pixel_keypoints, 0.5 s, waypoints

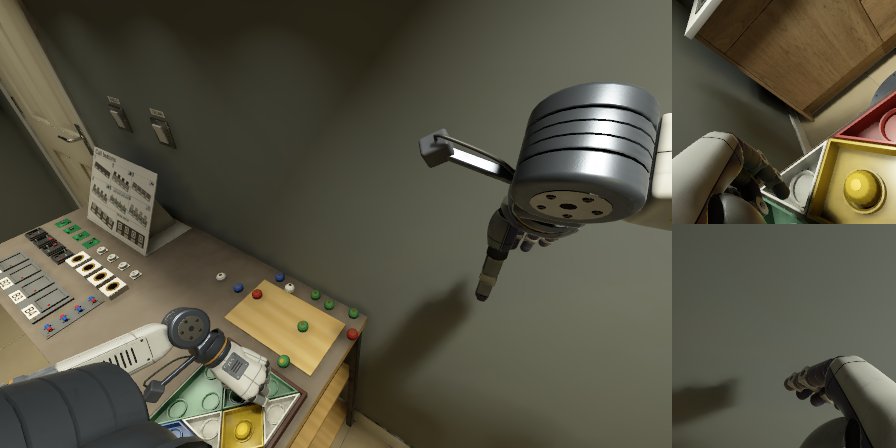R 212 51 392, 0 78 62, 59 -50 64, 96, tips 15 -12 123, 21 106 124, 4 106 125, -13 107 122, -28 104 102. L -175 363 627, 6 70 71, -89 -29 36, 21, tips 15 -22 124, 15 -72 125, 7 -44 73, -10 -42 61, -22 -40 56. Base. Camera 751, 0 -78 -62

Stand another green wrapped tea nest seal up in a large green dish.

L421686614434690622450704621t500500500i500501500m500500501r500500504l501500502 B500500500
